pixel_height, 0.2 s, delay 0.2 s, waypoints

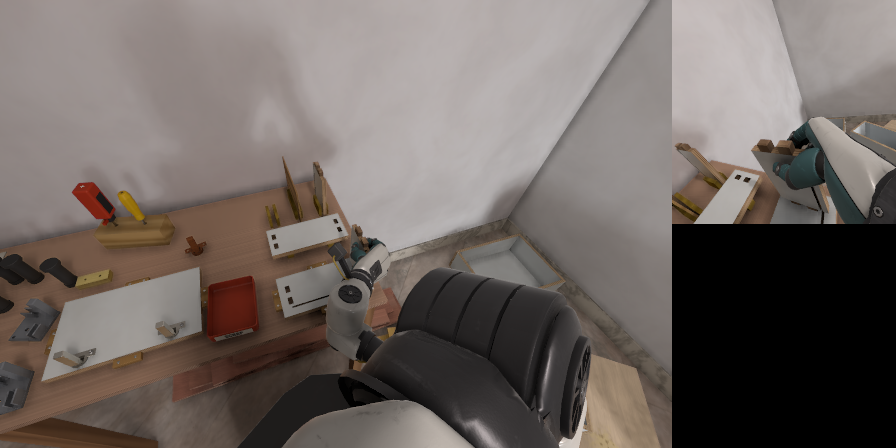R 62 569 441, -26 52 82, 92 -12 37, 5, tips 17 37 124, 18 58 125, 5 57 125, -13 54 121, -27 53 109. Base. Head -49 48. Camera 723, 0 74 67, 100 0 0

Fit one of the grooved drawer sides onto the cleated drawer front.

R359249131499500500495t503540477i501475488m500489495r501494497l500498500 B500500501
